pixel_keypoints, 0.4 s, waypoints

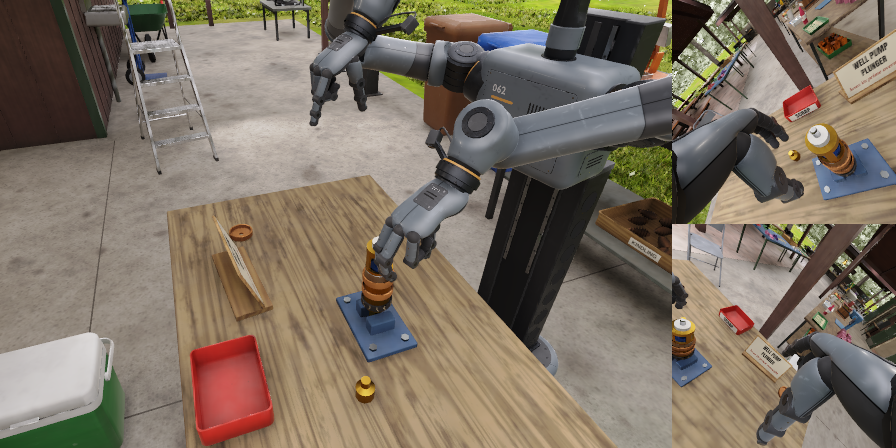R 2 -216 798, 0 81 58, -84 31 -44, 71, tips 17 -13 122, 29 105 124, 6 44 75, -13 40 67. L 111 56 653, -1 82 57, 83 -32 46, 62, tips 17 -8 123, 27 -86 125, 6 -86 125, -13 -41 66. Base. Camera 625, 1 -82 -58

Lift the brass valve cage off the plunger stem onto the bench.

R500231500518324499481336502t500500500i500500500m500499500r500500500 L566450528579531527538560526t500500500i500500500m500500500r500500500 B500500500
